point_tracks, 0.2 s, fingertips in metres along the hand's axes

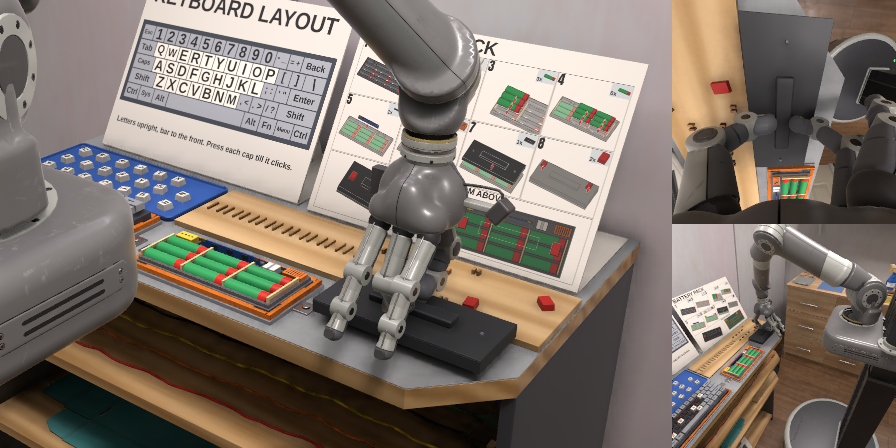R 88 91 1072, -6 92 38, -57 28 -77, 14, tips 0 -21 158, 30 109 168, 0 17 160, -30 114 166. Base. Camera 589, 2 -90 -43
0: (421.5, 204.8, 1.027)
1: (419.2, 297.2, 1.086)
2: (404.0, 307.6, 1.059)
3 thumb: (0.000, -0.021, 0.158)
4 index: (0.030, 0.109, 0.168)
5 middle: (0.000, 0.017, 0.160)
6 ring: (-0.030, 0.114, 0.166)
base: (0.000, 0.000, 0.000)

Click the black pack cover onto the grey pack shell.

0: (409.5, 191.9, 1.028)
1: (404.6, 287.0, 1.081)
2: (395.6, 293.0, 1.066)
3 thumb: (0.000, -0.015, 0.155)
4 index: (0.030, 0.103, 0.172)
5 middle: (0.000, 0.008, 0.156)
6 ring: (-0.030, 0.111, 0.168)
